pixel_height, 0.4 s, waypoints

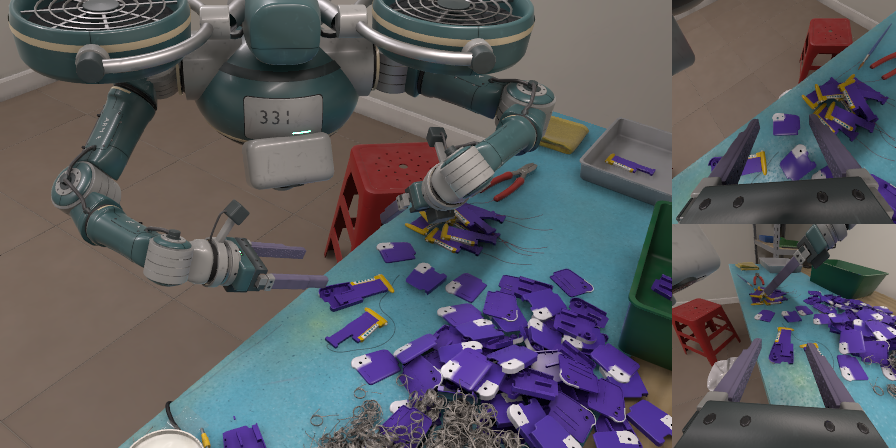R -10 690 820, 81 38 44, 48 0 -88, 65. L 156 674 949, -21 76 62, 95 0 32, 73. Camera 779, 3 59 80, 100 -5 0

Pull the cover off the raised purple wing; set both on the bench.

R305265092500500500500 L409211109500500500500
